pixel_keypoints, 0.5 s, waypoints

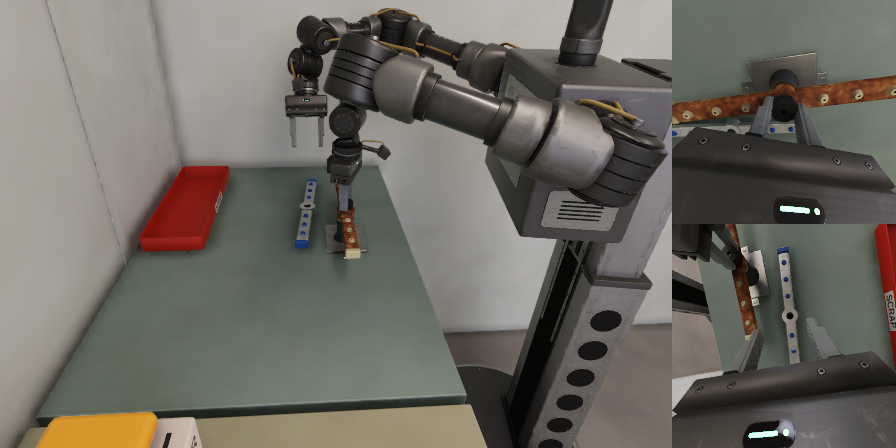R -77 -221 1149, 3 100 3, -100 3 -6, 61. L 24 -53 1043, -1 86 51, -29 48 -82, 30. Base. Camera 1442, 1 -86 -51

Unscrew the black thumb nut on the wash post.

R469310500 L509398501512468515506464487 B500500500
